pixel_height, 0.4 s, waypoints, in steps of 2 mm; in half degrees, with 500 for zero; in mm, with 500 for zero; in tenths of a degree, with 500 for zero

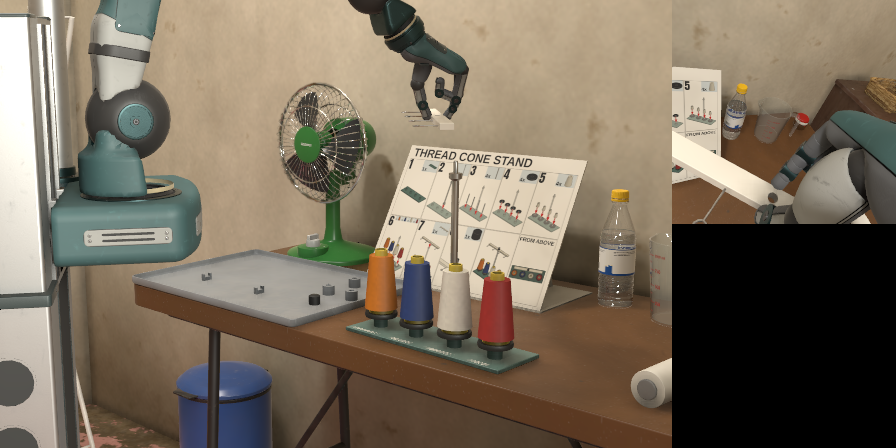R 166 118 1575, 0 94 33, 100 1 -2, 10, tips 16 27 124, 16 59 125, 7 45 62. Base. Camera 1233, 0 19 98, 100 0 0

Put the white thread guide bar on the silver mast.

R456142534500505499490t502510497i502490497m500500500 B500500500
